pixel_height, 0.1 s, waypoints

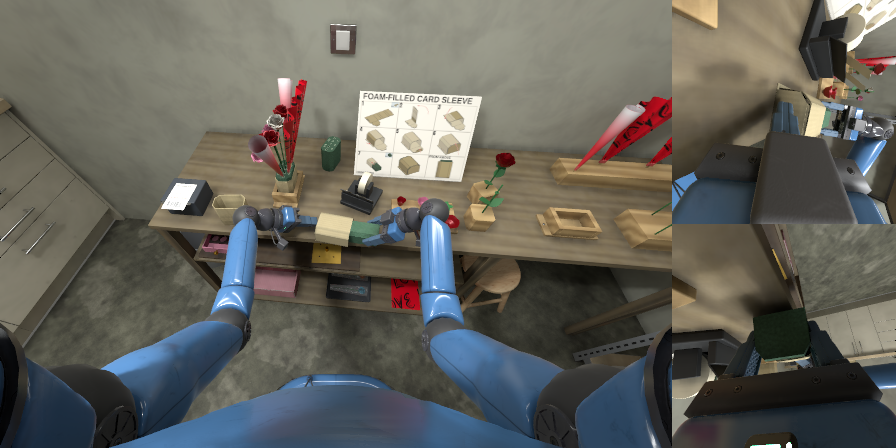R 111 716 478, -67 72 19, -26 0 -96, 64. L -76 720 525, 80 51 32, 56 -82 -12, 0. Base. Head 0 54. Camera 754, 0 81 58, 100 0 0

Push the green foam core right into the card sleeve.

R362231033501501506498 L312221034499501500500 B500500500 E499500
